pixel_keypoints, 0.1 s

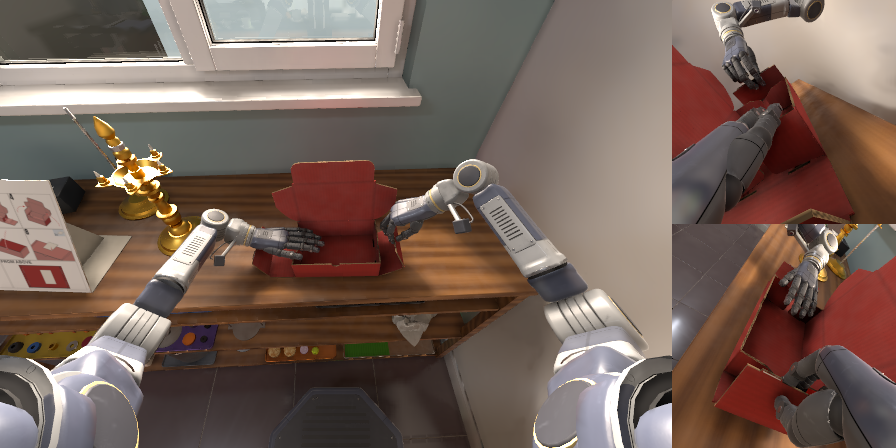R 171 39 661, 2 64 77, -99 -11 12, 0, tips 18 53 117, 23 62 126, 3 67 121, -10 41 66, -21 39 60. L -125 109 731, 48 64 61, -88 33 35, 28, tips 52 -105 74, 27 -143 97, 4 -154 102, -18 -145 97, -40 -123 85. Base. Head 0 50. Camera 632, 0 -64 -77

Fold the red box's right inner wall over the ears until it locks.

R556469493557517489550516492t499519488i498488496m501488494r500500500l500500500 L432518510450559509466551506t497500502i500500500m500501500r500501501l499502503 B500500500
